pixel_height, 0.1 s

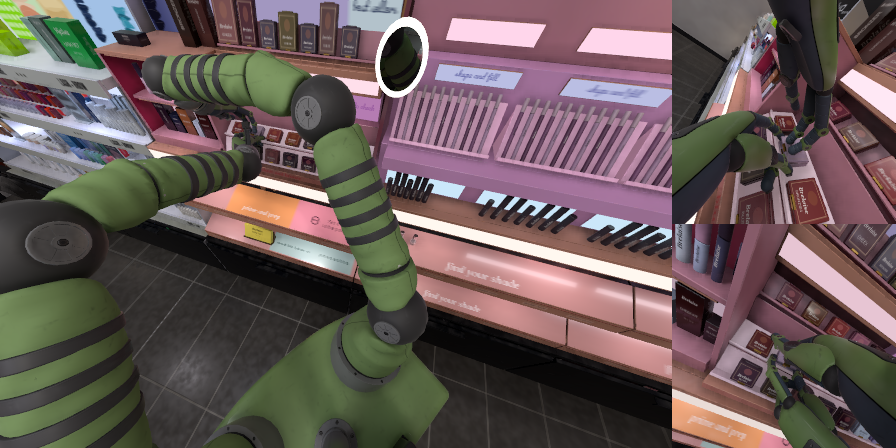R -314 399 641, 4 100 5, 41 -6 91, 0, tips 68 108 100, 24 118 142, 6 121 143. L -246 420 698, 35 33 88, 94 -11 -33, 0, tips 16 -50 145, 24 -108 143, 5 -23 96. Camera 514, 0 79 62, 100 0 0

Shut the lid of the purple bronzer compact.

R240146093498500500501t499500500i500500500m500496501 L262137096500500500499t503503501i498506501m500500500
